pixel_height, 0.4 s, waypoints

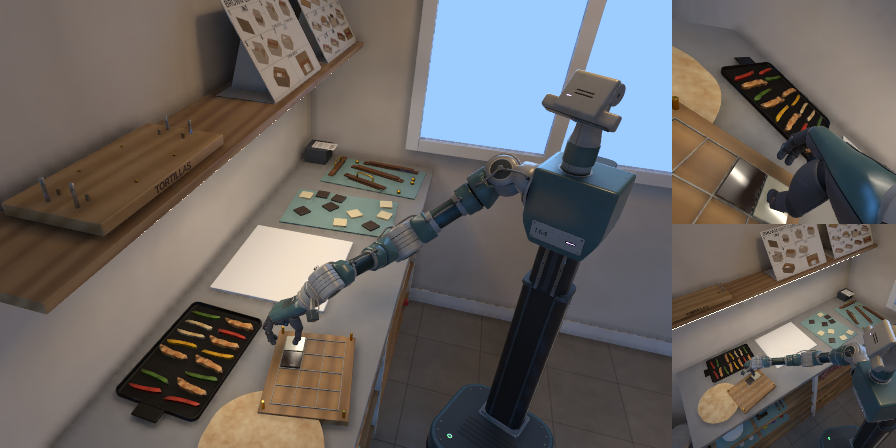R -107 951 917, -2 100 -4, -99 -2 11, 42, tips 15 16 125, 24 73 126, 6 73 126, -10 40 66, -21 39 60. Base. Camera 1009, 2 53 84, 100 -3 0

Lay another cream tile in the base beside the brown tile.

R279334059503500498484t500508500i500490500m500490500r500500500l500500500 B500500500
